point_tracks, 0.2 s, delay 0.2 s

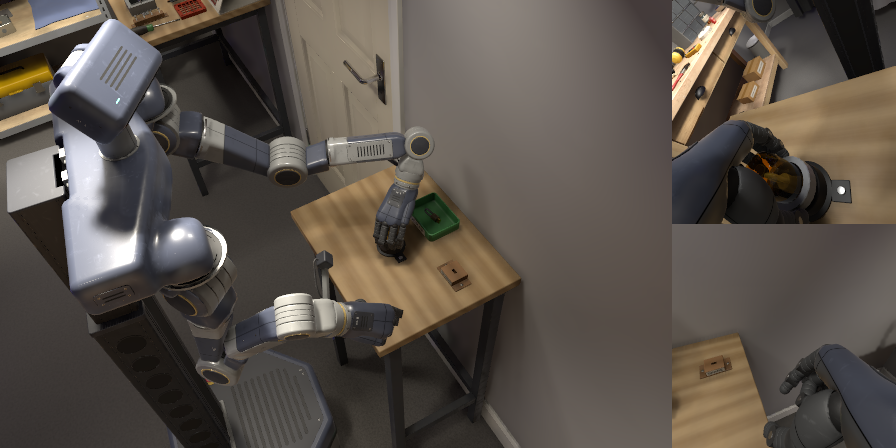R 89 171 1188, 22 8 97, 97 12 -23, 20, tips 15 23 124, 15 72 125, 7 43 74, -10 40 66, -22 39 59. L 132 22 1466, 10 64 76, 55 -68 49, 56, tips 15 -12 124, 21 -83 125, 4 -82 126, -13 -76 121, -28 -78 109. Base. Camera 1197, -10 -64 -76
0: (370.2, 314.2, 1.071)
1: (370.3, 308.7, 1.193)
2: (390.4, 311.8, 1.183)
3: (0.015, 0.023, 0.124)
4: (0.015, 0.072, 0.125)
5: (0.007, 0.043, 0.074)
6: (-0.010, 0.040, 0.066)
7: (-0.022, 0.039, 0.059)
10: (387.6, 198.9, 1.374)
11: (397.3, 221.3, 1.484)
12: (381.6, 242.9, 1.447)
13: (0.015, -0.012, 0.124)
14: (0.021, -0.083, 0.125)
15: (0.004, -0.082, 0.126)
16: (-0.013, -0.076, 0.121)
17: (-0.028, -0.078, 0.109)
base: (0.000, 0.000, 0.000)

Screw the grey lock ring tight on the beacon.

0: (370.0, 314.0, 1.072)
1: (370.2, 308.5, 1.193)
2: (390.1, 311.6, 1.184)
7: (-0.021, 0.039, 0.059)
10: (387.5, 199.3, 1.374)
11: (384.4, 219.0, 1.494)
12: (394.2, 246.0, 1.438)
13: (0.015, -0.005, 0.124)
14: (0.021, -0.089, 0.126)
15: (0.004, -0.088, 0.126)
16: (-0.013, -0.087, 0.121)
17: (-0.027, -0.087, 0.109)
